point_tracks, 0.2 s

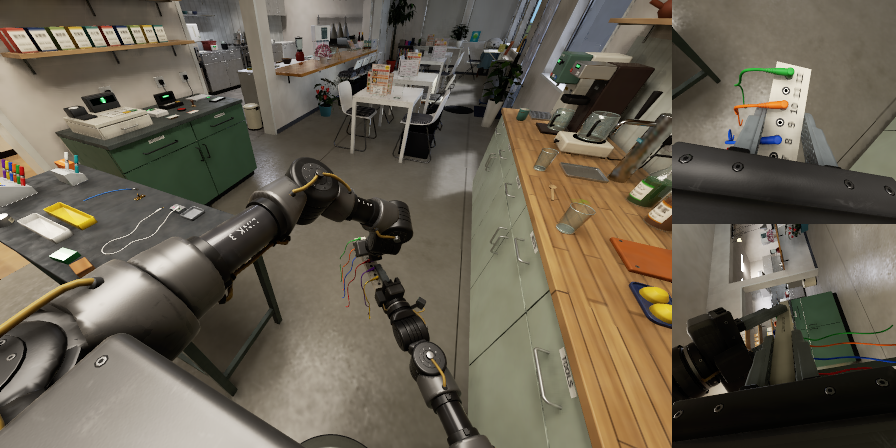R 137 152 763, -27 -64 72, 1 75 66, 19. L 102 93 821, -13 24 96, 97 -16 17, 40. Head 24 41. Camera 654, 0 -75 -66
0: (394.0, 302.3, 0.676)
1: (377.8, 266.0, 0.750)
2: (376.5, 273.5, 0.776)
10: (374.1, 244.3, 0.705)
11: (372.3, 248.0, 0.826)
12: (356.1, 251.0, 0.816)
head: (0.420, 0.721)

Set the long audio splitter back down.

0: (393.8, 302.2, 0.676)
1: (377.5, 267.7, 0.756)
2: (376.8, 271.5, 0.769)
10: (374.1, 244.4, 0.705)
11: (371.0, 248.2, 0.824)
12: (357.5, 250.8, 0.816)
